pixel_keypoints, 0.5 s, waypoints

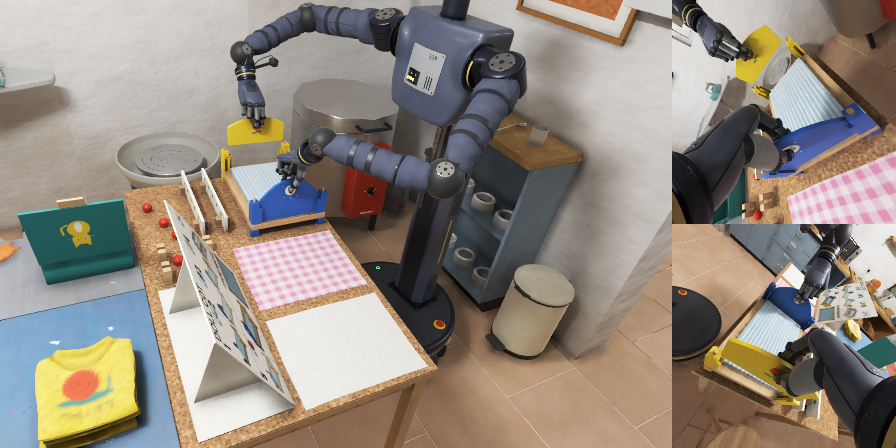R -260 -327 1528, -11 80 58, 43 57 -70, 2, tips 16 36 124, 24 54 125, 6 54 125, -10 38 59, -21 38 54. L -132 -108 1343, -33 81 48, 46 59 -67, 5, tips 14 -35 124, 25 -54 126, 5 -55 125, -9 -38 59, -21 -38 54. Base. Camera 859, 11 -81 -58

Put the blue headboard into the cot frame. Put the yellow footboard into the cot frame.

R420296500420348498421350502t502522491i497489495m499489494r500500500l501501500 L467373487458437480451422495t501514500i499482500m501483500r500500503l500500503 B500500500
